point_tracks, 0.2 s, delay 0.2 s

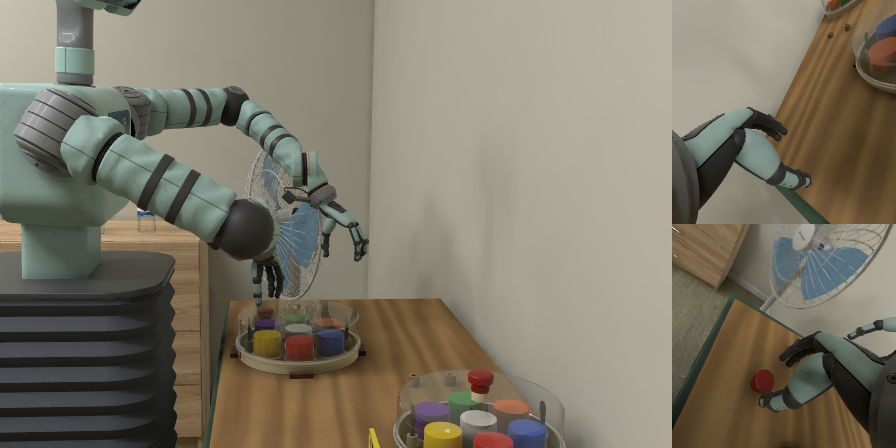R -143 148 1531, -1 98 17, 36 -16 92, 52, tips 13 7 105, 17 71 105, 3 71 105. L 13 64 1605, -2 98 17, -91 -9 40, 60, tips 13 -3 105, 17 -76 106, 3 -76 105. Base. Camera 1330, 2 -98 -18
0: (265.1, 237.8, 1.510)
1: (257.1, 299.8, 1.498)
2: (273.0, 291.1, 1.564)
3: (0.013, 0.007, 0.105)
4: (0.017, 0.071, 0.105)
5: (0.003, 0.071, 0.105)
10: (341.9, 197.6, 1.584)
11: (323.9, 251.1, 1.621)
12: (358.1, 255.0, 1.589)
13: (0.013, -0.003, 0.105)
14: (0.017, -0.076, 0.106)
15: (0.003, -0.076, 0.105)
base: (0.000, 0.000, 0.000)

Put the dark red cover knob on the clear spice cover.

0: (264.4, 241.6, 1.511)
1: (256.9, 303.3, 1.501)
2: (271.9, 294.9, 1.563)
3: (0.013, 0.010, 0.105)
4: (0.017, 0.068, 0.105)
5: (0.003, 0.067, 0.105)
10: (341.8, 197.6, 1.584)
11: (323.9, 251.2, 1.621)
12: (358.1, 255.0, 1.589)
13: (0.013, -0.004, 0.105)
15: (0.003, -0.075, 0.105)
